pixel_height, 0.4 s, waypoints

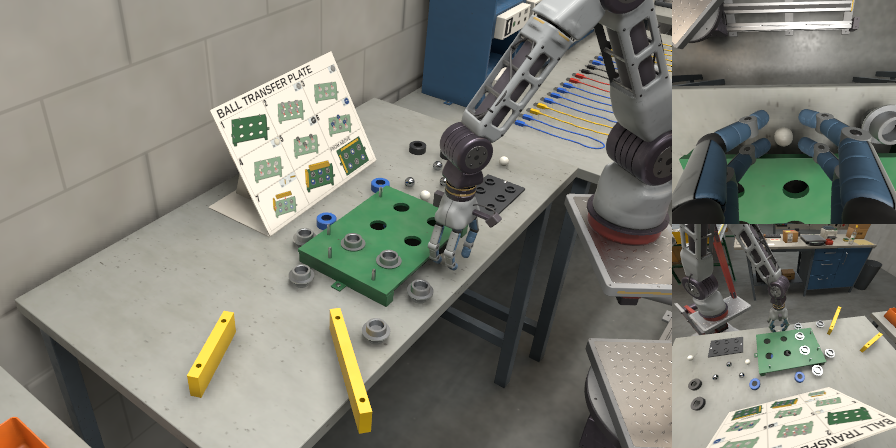R 248 858 1092, 1 100 0, -62 1 -79, 32, tips 19 -24 147, 18 24 146, -18 25 147, -18 -25 147. Base. Camera 892, 1 58 81, 100 -1 0

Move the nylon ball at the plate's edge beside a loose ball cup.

R450258021500500500498t500501500i500500500m500499500r500502500 B500500500
